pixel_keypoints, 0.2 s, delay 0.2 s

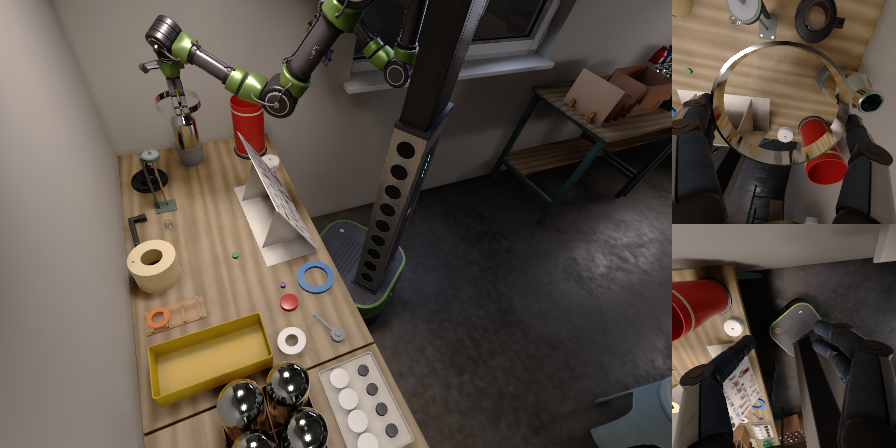R -81 -661 1458, -11 66 74, 91 -24 34, 64, tips 0 -41 146, 12 40 147, -12 40 147. L -521 -408 1179, -10 68 72, -44 -68 58, 126, tips 0 77 144, 12 -79 144, -12 -79 144. Base. Camera 1041, 11 -66 -74

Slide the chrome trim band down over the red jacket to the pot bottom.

R481210500469258499490255501t500500500i500501500m500500500 L328196481333244479338270479t500490504i500509504m500508504 B500500500
